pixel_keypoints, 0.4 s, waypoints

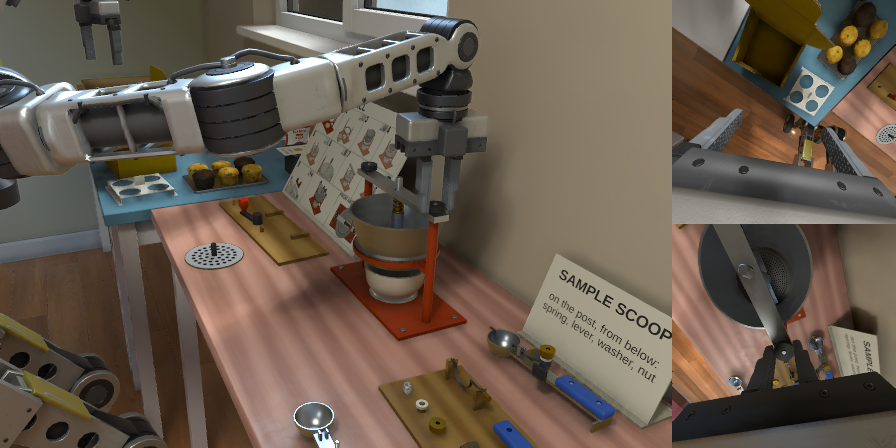R 137 -31 826, -1 92 39, 96 -10 25, 25. L -527 -379 1365, -1 92 39, 74 27 -61, 110. Base. Camera 494, 1 -92 -39

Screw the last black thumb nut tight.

R605336500591466504605465496 L261166500283254500254246500 B500500500
